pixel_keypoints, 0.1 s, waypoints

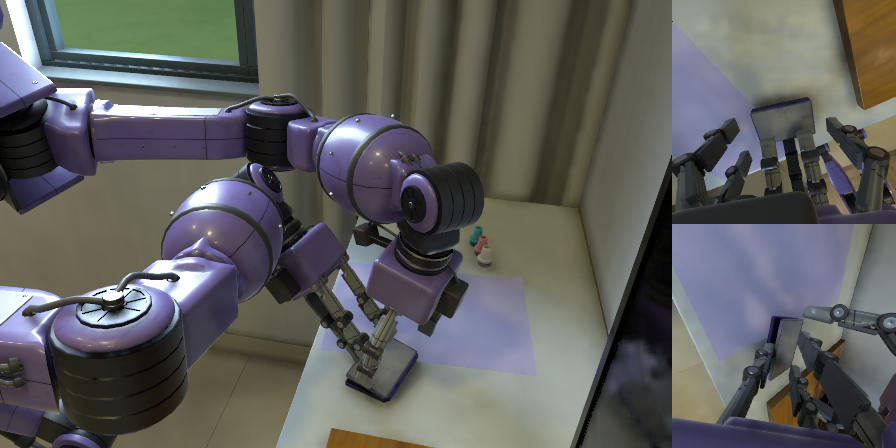R 37 159 796, 60 79 8, 61 -39 -69, 30. L 68 162 776, -17 76 62, -51 47 -72, 116. Camera 608, 0 -84 -55

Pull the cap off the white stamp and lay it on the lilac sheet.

R472570500 L586523482545677482587591477
